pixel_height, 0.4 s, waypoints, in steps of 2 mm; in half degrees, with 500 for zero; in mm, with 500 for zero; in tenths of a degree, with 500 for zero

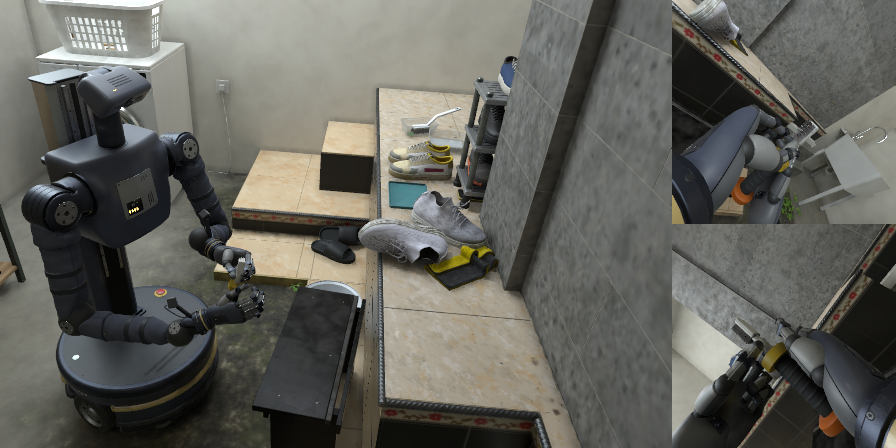R -183 866 1065, 51 -30 81, 78 -24 -58, 0, tips 64 95 81, 23 78 104, 5 81 110, -13 76 105, -31 67 90. L -210 823 1045, 17 3 -98, -98 -1 -18, 5, tips 18 -37 125, 23 -58 126, 6 -56 125, -10 -43 56, -22 -42 51. Base. Camera 1564, 3 53 85, 100 -6 0

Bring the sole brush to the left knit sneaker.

R245293351497490502500t500501499i500500500m500500500r500500500l500500500 L237275370500500500495t505459477i496522490m498517490r500501500l501500501
